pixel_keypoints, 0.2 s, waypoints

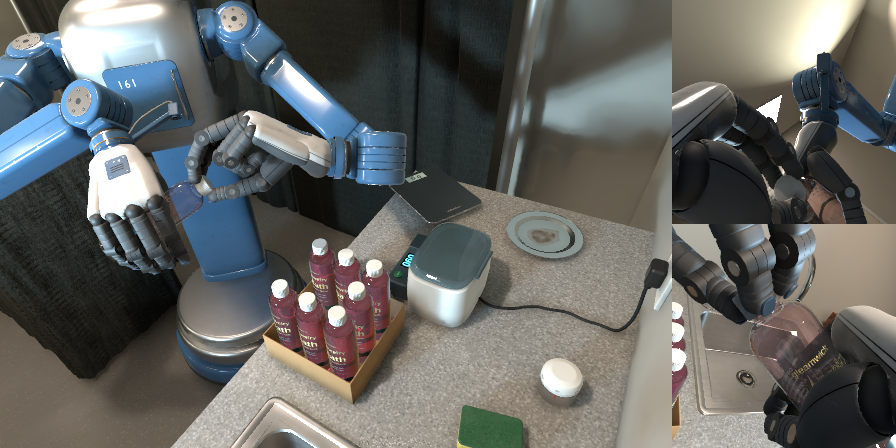R -265 52 724, 28 85 44, 33 34 -88, 0, tips 22 57 175, 30 71 177, 7 66 176, -17 70 173, -39 72 154. L -201 -65 692, -82 57 8, 56 76 32, 17, tips 21 -47 176, 34 -85 177, 9 -87 178, -14 -58 81, -31 -59 73. Camera 749, -10 -76 -64

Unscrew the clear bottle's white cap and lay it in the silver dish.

R307449501341541500341548500t503518494i498485493m500497498r500500500l500498500 L435371505378443503370429497t503472490i498512496m499514494r500500500l501500500
